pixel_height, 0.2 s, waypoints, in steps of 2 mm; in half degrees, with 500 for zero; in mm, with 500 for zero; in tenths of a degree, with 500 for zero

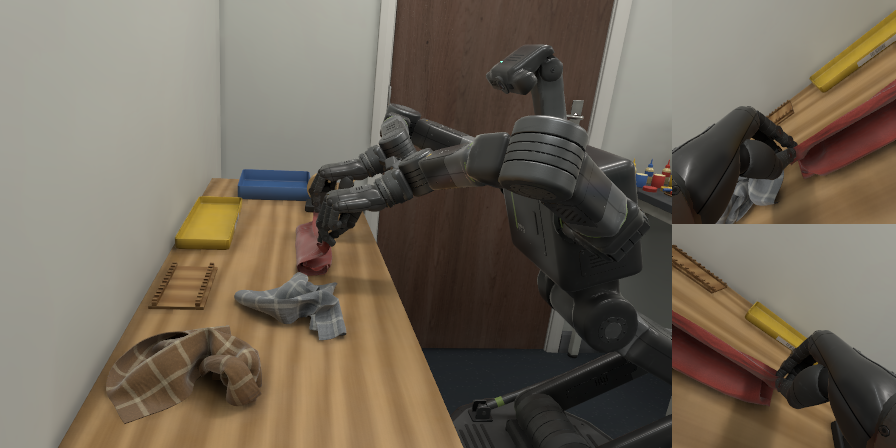R -14 360 1188, -36 93 -2, -93 -36 -5, 0, tips 13 42 122, 17 54 125, 2 49 122, -10 43 56, -22 42 51. L 3 359 980, -36 93 -1, 93 36 5, 0, tips 22 -47 122, 27 -55 127, 5 -38 117, -10 -43 56, -22 -42 51. Base. Camera 1231, 2 32 95, 100 -6 0

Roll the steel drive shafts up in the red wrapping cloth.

R325213429500500503500t506526486i502483493m503492495r500499500l500500500 L332245429499500503500t499473485i491522490m500500499r500500500l500500500 B500500500
